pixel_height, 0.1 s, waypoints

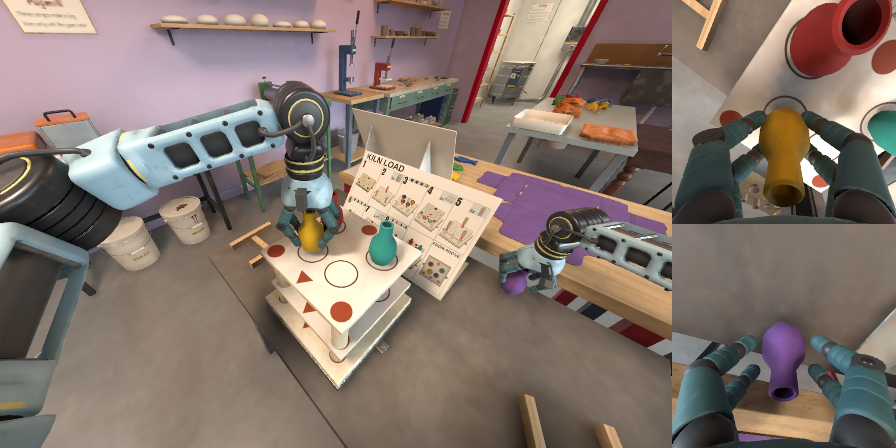R 496 502 380, 8 98 17, -90 0 43, 55, tips 18 -36 131, 19 36 131, -19 36 131, -19 -36 131. L -50 294 327, -1 100 0, 100 1 -10, 34, tips 19 24 130, 19 -26 131, -19 -22 130, -19 24 130. Base. Camera 554, 0 63 77, 100 0 0

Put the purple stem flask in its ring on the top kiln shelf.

R513282030500500500486t500507500i500491499m500490499r500510499 L311239244500501499486t500489497i501521493m501517495r501481494 B500500500
